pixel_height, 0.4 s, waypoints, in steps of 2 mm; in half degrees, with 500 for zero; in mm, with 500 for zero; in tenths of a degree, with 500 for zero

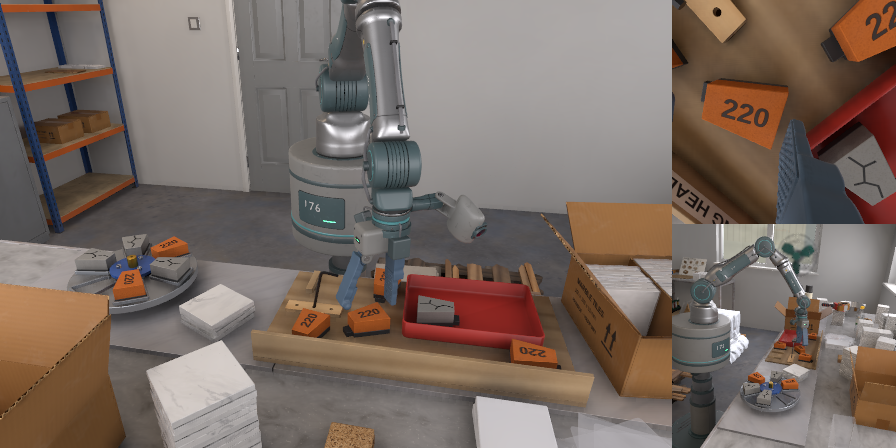R 90 479 716, 0 100 0, 94 0 35, 76. Base. Camera 1353, 0 42 91, 100 1 0

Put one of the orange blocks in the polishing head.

R382314416500500500500 B500500500
